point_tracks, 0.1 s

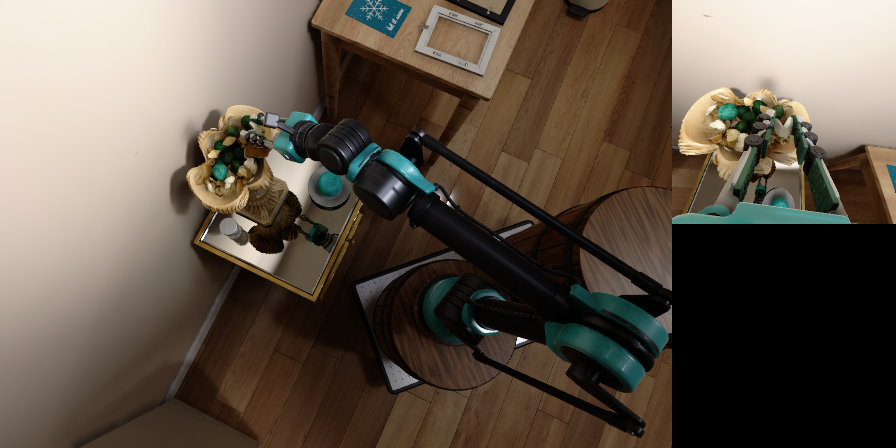R -170 -200 926, -72 -27 64, 48 -86 18, 27. Camera 1294, 0 -20 -98
0: (291.3, 135.3, 0.849)
1: (247.8, 136.6, 0.922)
2: (259.3, 118.1, 0.930)

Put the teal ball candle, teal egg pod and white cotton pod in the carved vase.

0: (287.9, 127.4, 0.855)
1: (245.5, 127.1, 0.928)
2: (257.2, 110.1, 0.936)
